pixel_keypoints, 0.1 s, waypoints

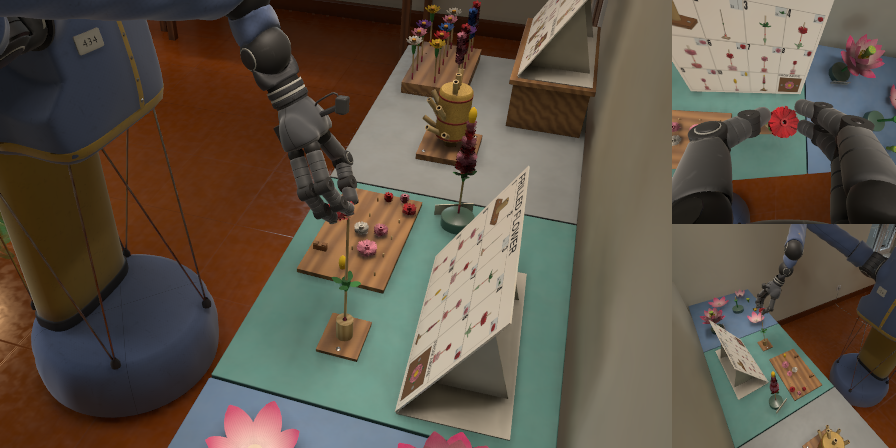R 11 -37 1119, 45 86 25, -35 43 -83, 33, tips 0 -29 176, 15 23 177, -15 29 178. Camera 981, 1 -79 -62

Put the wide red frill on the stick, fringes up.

R477367502514459496506473507t500504499i500500500m500493499
